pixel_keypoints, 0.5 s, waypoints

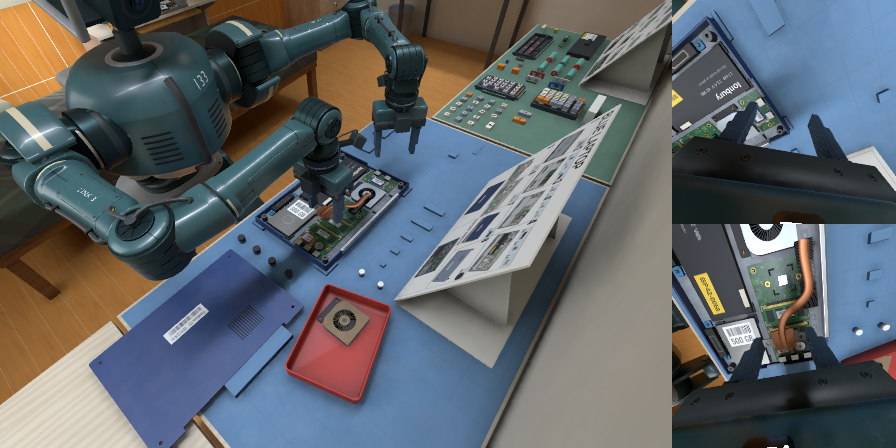R -22 -31 714, 3 65 76, 77 47 -43, 58. L 141 -178 828, 3 65 76, 99 -10 5, 72. Base. Camera 594, -3 -65 -76

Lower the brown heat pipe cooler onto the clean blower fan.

R514400564502455553526475560 L568312516579376519544386509 B500500500
